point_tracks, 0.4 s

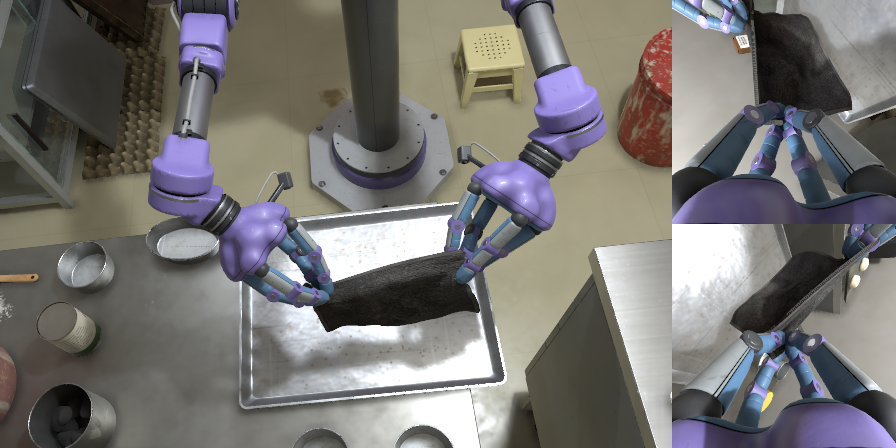R -27 103 951, 73 60 33, -1 49 -87, 1, tips 0 -9 179, 8 2 180, -1 12 180, -14 6 178. L 196 66 922, -54 82 19, -7 -27 96, 0, tips 0 10 181, 13 3 181, -1 -10 184, -9 1 183. Camera 1094, -10 -47 -88
0: (259.3, 243.5, 0.912)
1: (318.1, 283.9, 0.960)
2: (317.7, 291.6, 0.942)
3: (0.000, -0.009, 0.179)
4: (0.008, 0.002, 0.180)
5: (-0.001, 0.012, 0.180)
6: (-0.014, 0.006, 0.178)
10: (508.9, 201.5, 0.899)
11: (460.7, 263.9, 0.932)
12: (464.3, 268.3, 0.912)
13: (0.000, 0.010, 0.181)
14: (0.013, 0.003, 0.181)
15: (-0.001, -0.010, 0.184)
16: (-0.009, 0.001, 0.183)

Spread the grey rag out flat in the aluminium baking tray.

0: (258.0, 244.9, 0.912)
1: (316.9, 285.0, 0.961)
2: (316.7, 292.3, 0.943)
3: (0.000, 0.016, 0.162)
4: (-0.028, 0.000, 0.152)
5: (0.000, -0.024, 0.153)
6: (0.019, 0.000, 0.155)
10: (509.6, 202.0, 0.897)
11: (460.9, 264.1, 0.930)
12: (464.4, 268.6, 0.911)
13: (0.000, -0.020, 0.161)
14: (-0.026, 0.000, 0.152)
15: (0.000, 0.036, 0.152)
16: (0.036, 0.000, 0.153)
